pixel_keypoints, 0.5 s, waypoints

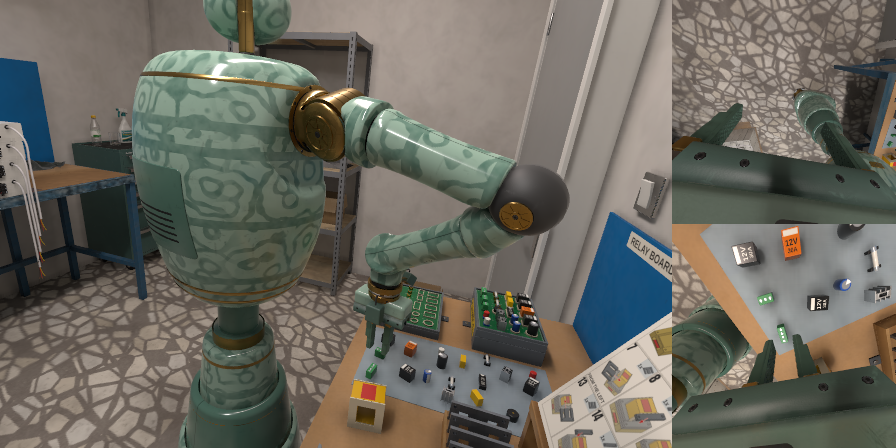R 90 258 757, -6 95 32, 83 22 -51, 25. L -314 -330 1269, -7 95 31, 77 25 -59, 110. Base. Camera 554, 7 -95 -32

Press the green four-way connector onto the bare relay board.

R541625504526692502545704505 L412309500 B500500500
